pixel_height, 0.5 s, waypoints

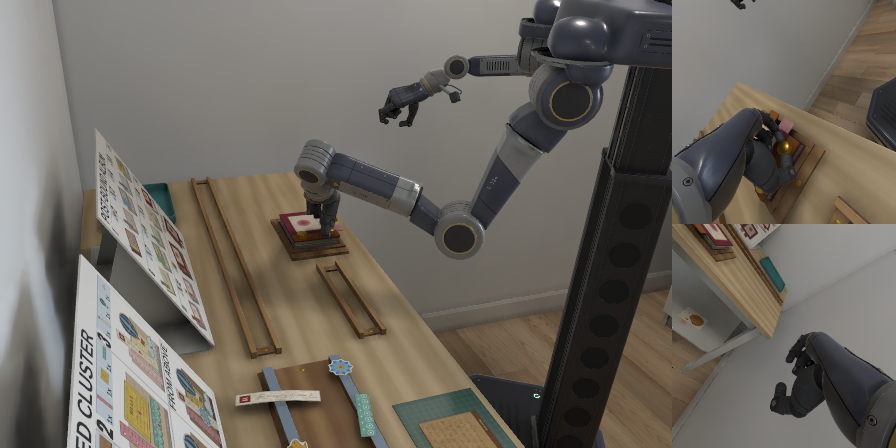R 183 498 1656, -28 93 24, -93 -20 -32, 20, tips 16 23 106, 17 72 107, 6 44 74, -10 40 66, -21 39 59. L 9 605 1178, 0 100 0, -14 0 -99, 8, tips 17 -31 106, 19 -63 107, 6 -45 62, -10 -42 56, -22 -42 51. Base. Camera 639, 2 44 90, 100 -4 0

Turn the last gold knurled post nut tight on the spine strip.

R391125141500500500499t500500500i500500500m500500500r500500500l500499500 L327233032500502499492t500494497i500505498m500500500r499499499l500501500 B500500500
